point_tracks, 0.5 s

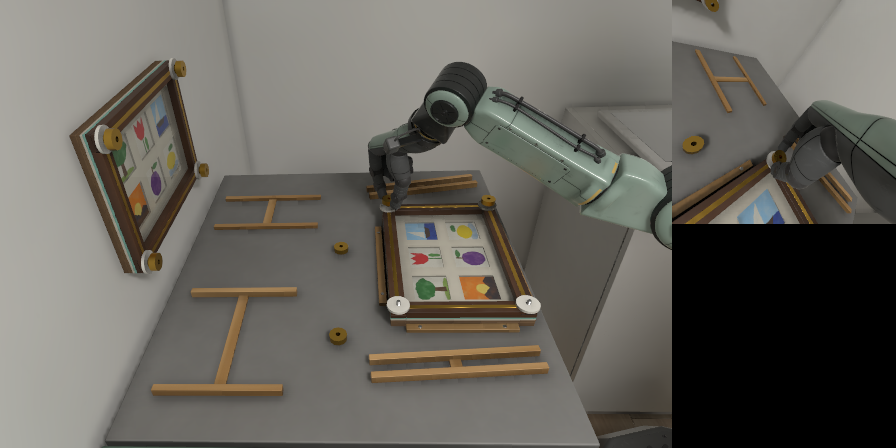R 99 -54 878, 3 80 60, -47 -52 72, 9, tips 20 35 148, 22 73 150, 8 54 84, -14 50 75. Base. Camera 1306, -4 -81 -58
0: (390.7, 135.3, 0.806)
1: (392.4, 197.9, 0.867)
2: (383.7, 190.5, 0.888)
3: (0.020, 0.035, 0.148)
4: (0.022, 0.073, 0.150)
5: (0.008, 0.054, 0.084)
6: (-0.014, 0.050, 0.075)
base: (0.000, 0.000, 0.000)

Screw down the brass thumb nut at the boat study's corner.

0: (390.4, 135.3, 0.806)
1: (392.7, 198.4, 0.865)
2: (382.8, 190.0, 0.889)
3: (0.010, 0.033, 0.148)
4: (0.032, 0.075, 0.150)
